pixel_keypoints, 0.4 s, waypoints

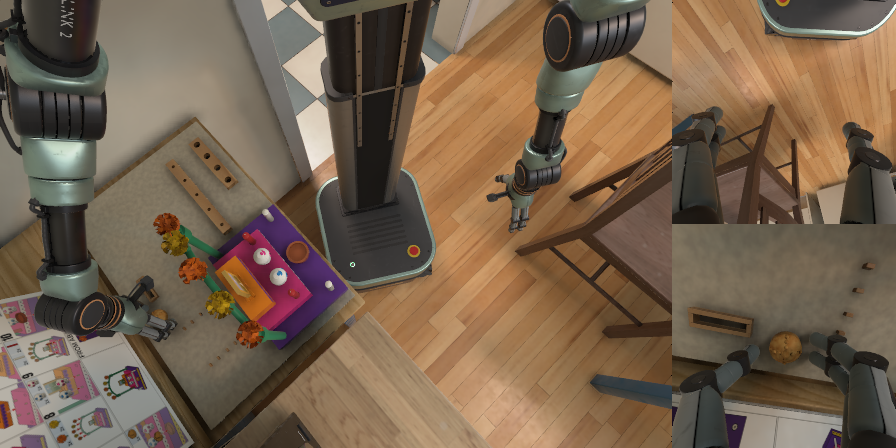R -395 203 783, 7 30 95, 84 50 -22, 54, tips 0 -36 146, 12 35 147, -12 35 147. L 478 -58 1001, 18 24 95, -20 -94 27, 126, tips 0 75 145, 12 -74 147, -12 -74 147. Base. Camera 1592, -7 -30 -95

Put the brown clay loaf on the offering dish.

R284632500308625499330650501t500505500i500495500m500495500 L682446500661432500678504500 B500500500
